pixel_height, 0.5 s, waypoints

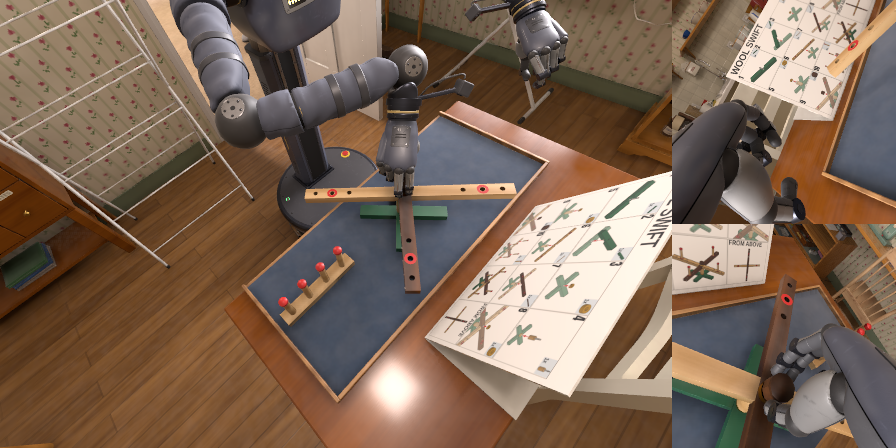R 75 525 412, 2 100 0, -23 0 -97, 25, tips 15 26 124, 25 66 126, 6 67 125, -10 43 56, -22 42 51. L 377 474 617, 25 93 -28, 1 29 96, 22, tips 16 -21 107, 17 -72 108, 6 -43 74, -10 -40 66, -22 -39 59. Base. Camera 659, -12 85 52, 99 14 0

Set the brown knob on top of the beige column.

R403182134507387506512t500496500i499508499m500506500r500498506l500499503 L531084185500500500499t500500500i500500500m500500500r500500499l500500500 B500500500
